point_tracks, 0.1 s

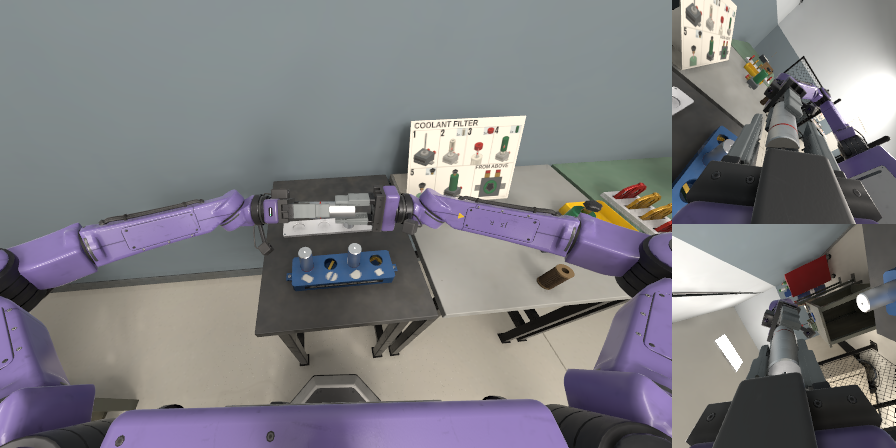R 10 -32 505, -100 1 -1, 1 79 62, 37. L -26 -33 503, 100 -1 1, 2 15 -99, 60. Camera 636, 0 -63 -77
0: (392.6, 207.9, 0.505)
1: (339.5, 197.7, 0.487)
2: (339.4, 218.8, 0.522)
10: (269.8, 208.8, 0.501)
11: (322.8, 209.8, 0.464)
12: (324.0, 206.6, 0.542)

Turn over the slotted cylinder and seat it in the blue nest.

0: (393.6, 200.0, 0.495)
1: (338.5, 197.5, 0.486)
2: (340.7, 214.5, 0.517)
10: (252.7, 209.4, 0.501)
11: (304.3, 210.3, 0.463)
12: (308.3, 207.0, 0.542)
